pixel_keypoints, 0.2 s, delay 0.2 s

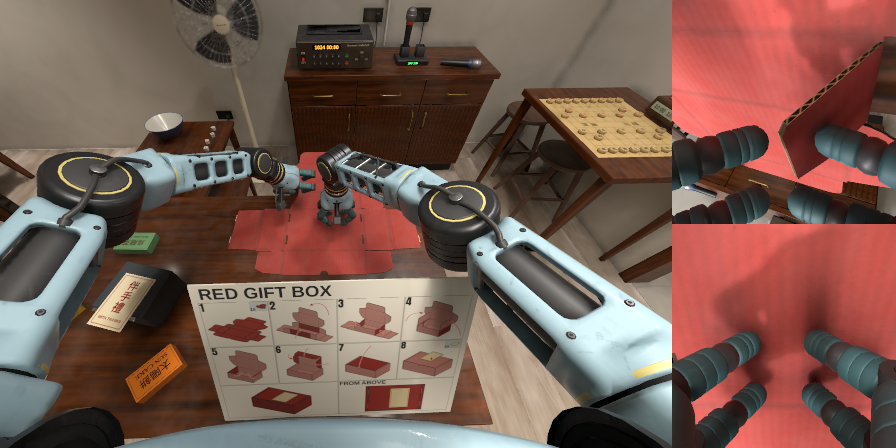R 1 -20 751, 0 50 86, -100 2 -1, 24, tips 18 -21 131, 19 19 131, -19 19 131, -19 -19 131. L -100 -112 779, 39 11 91, -92 5 38, 21, tips 19 22 108, 19 -15 106, -19 -15 106, -19 10 106. Base. Head 0 53. Camera 605, 0 -61 -79

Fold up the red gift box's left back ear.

R499458521512493519487494518t499492502i500524503m500500500r500500500 L457439543470454538484452535t500498501i500494503m500494503r500511503 B500500499 E500500
